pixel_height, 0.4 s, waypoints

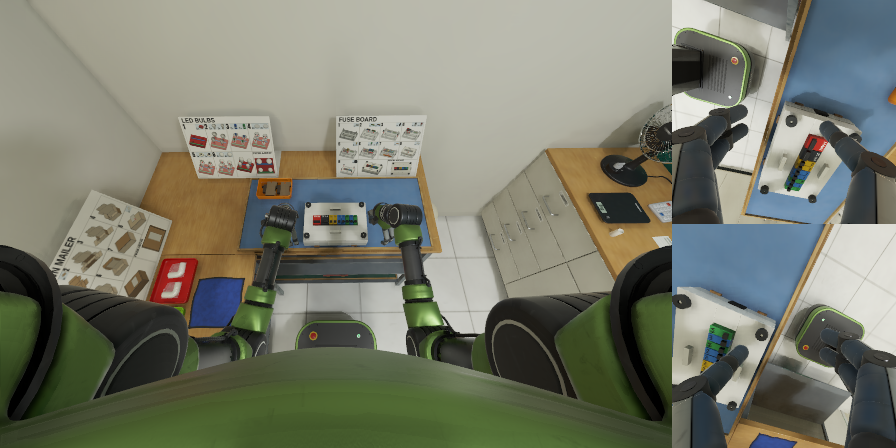R 162 834 397, 0 100 0, 51 1 -86, 79, tips 0 -49 145, 12 47 147, -12 47 147. L -170 834 394, 1 100 0, -22 0 98, 79, tips 0 49 145, 12 -47 147, -12 -47 147. Base. Head 0 63. Camera 1027, 0 89 45, 100 0 0

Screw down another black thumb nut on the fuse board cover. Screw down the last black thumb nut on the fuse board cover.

R384230216499500500501t500500500i500500500m500500500 L285231215500491500501t500500500i500500500m500500500 B500500500 E500500
